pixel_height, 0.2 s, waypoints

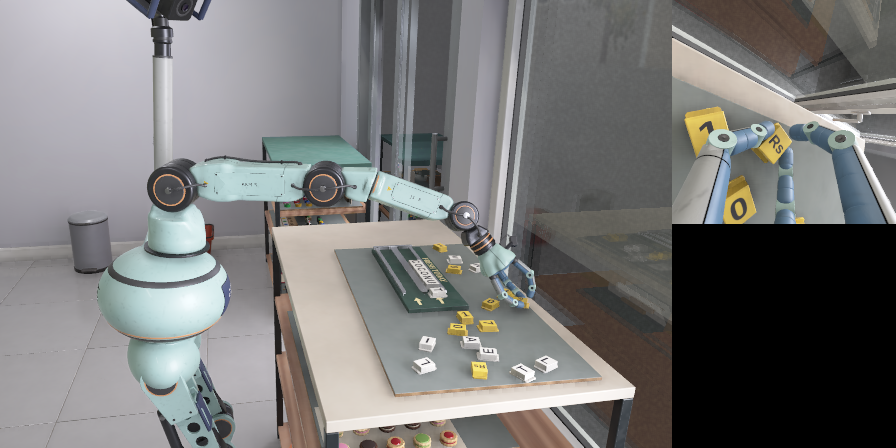R 470 618 1333, 62 74 -26, 2 -34 -94, 25, tips 0 -21 147, 14 8 144, -19 14 148. Base. Camera 658, 0 31 95, 100 -1 0

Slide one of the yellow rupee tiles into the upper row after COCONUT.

R521290056500500500485t500505498i500500500m506493497 B500500500
